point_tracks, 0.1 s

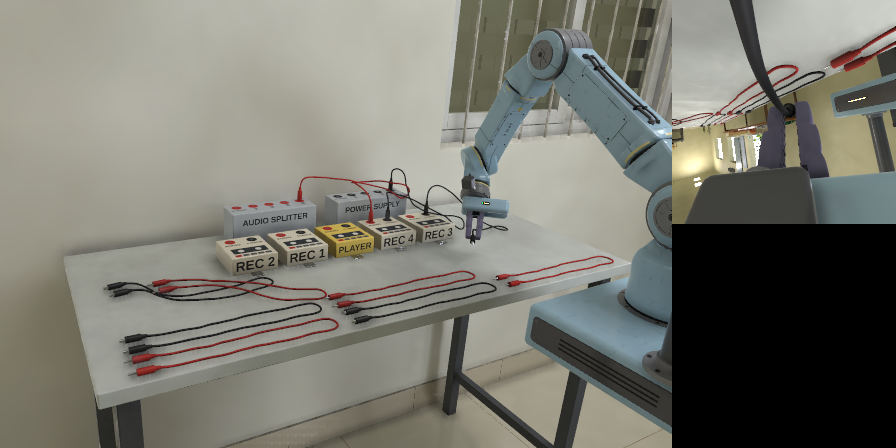R 313 21 1311, -19 91 -38, 97 11 -21, 10. Base. Camera 519, 5 -94 -33
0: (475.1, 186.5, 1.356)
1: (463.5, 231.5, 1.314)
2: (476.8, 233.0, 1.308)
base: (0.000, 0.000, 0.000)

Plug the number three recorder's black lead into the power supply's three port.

0: (464.5, 164.5, 1.348)
1: (456.3, 212.9, 1.326)
2: (465.0, 213.7, 1.323)
